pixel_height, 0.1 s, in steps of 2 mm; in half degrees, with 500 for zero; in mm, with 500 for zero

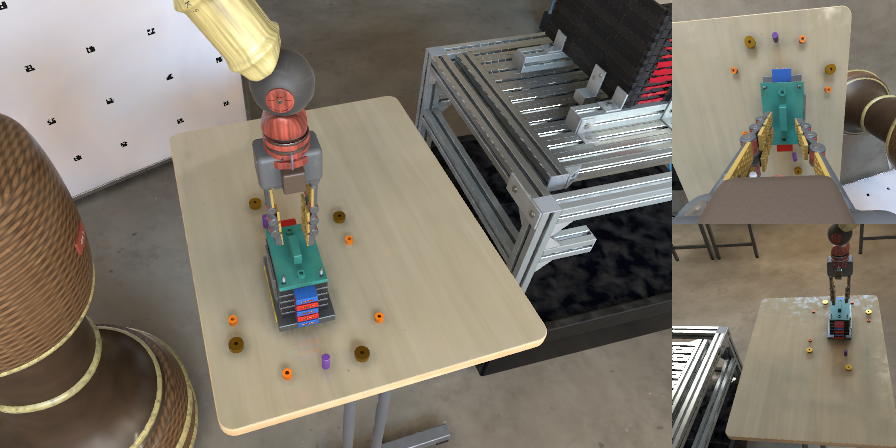R -63 673 594, 0 100 -1, -97 0 -26, 36. Camera 1538, 1 74 67, 100 -1 0

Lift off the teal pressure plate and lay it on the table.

R292230433500500500500
